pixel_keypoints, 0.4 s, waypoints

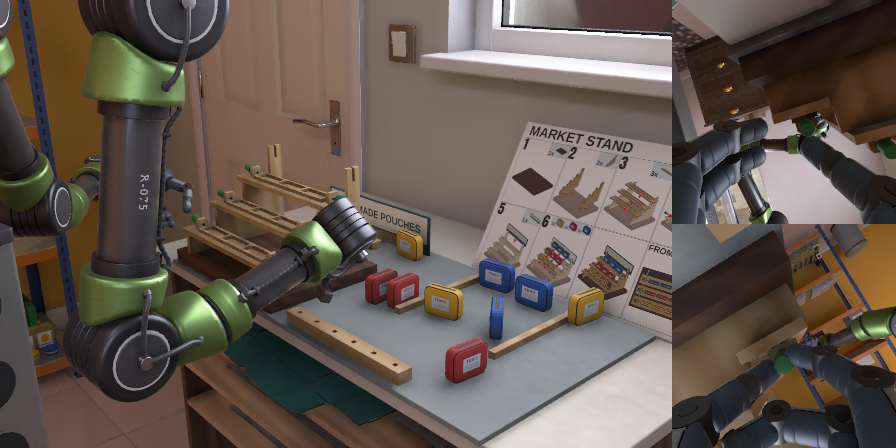R -83 55 1247, -65 14 75, -76 -20 -62, 0, tips 0 -12 145, 12 10 147, -12 -22 98. L -322 -23 1500, 57 55 -61, 81 -52 28, 24, tips 0 21 145, 12 -20 147, -12 -20 147. Base. Camera 1419, -3 -94 -33

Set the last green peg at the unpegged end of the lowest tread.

R492533507t500514494i500480490m500500500 L316436500349474499332489500t500500499i500500500m500500500 B500500500
